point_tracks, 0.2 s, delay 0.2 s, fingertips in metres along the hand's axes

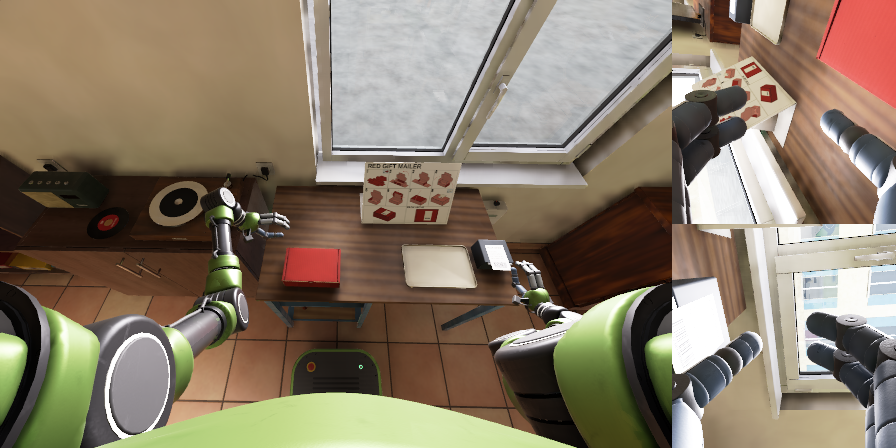R 660 161 890, -8 -80 59, 0 -59 -81, 30, tips 0 -24 146, 12 23 147, -12 23 147. L -196 21 894, 88 21 42, -46 57 68, 50, tips 0 34 145, 12 -33 147, -12 -33 146. Base. Head 0 58. Camera 1032, 0 -53 -85
0: (536.0, 300.3, 0.819)
1: (513.4, 270.5, 0.910)
2: (521.6, 264.4, 0.869)
3 thumb: (0.000, -0.024, 0.146)
4 index: (0.012, 0.023, 0.147)
5 middle: (-0.012, 0.023, 0.147)
10: (247.1, 221.6, 0.844)
11: (278.3, 233.9, 0.918)
12: (284.3, 223.1, 0.871)
13 thumb: (0.000, 0.034, 0.145)
14 index: (0.012, -0.033, 0.147)
15 middle: (-0.012, -0.033, 0.146)
base: (0.000, 0.000, 0.000)
head: (0.000, 1.011)

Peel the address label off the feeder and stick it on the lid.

0: (536.2, 300.6, 0.819)
1: (513.6, 270.8, 0.909)
2: (521.8, 264.6, 0.869)
4 index: (0.012, 0.024, 0.147)
5 middle: (-0.012, 0.024, 0.147)
10: (246.8, 221.9, 0.843)
11: (278.0, 234.1, 0.917)
12: (284.0, 223.4, 0.870)
14 index: (0.012, -0.032, 0.146)
15 middle: (-0.012, -0.032, 0.147)
base: (0.002, -0.022, -0.002)
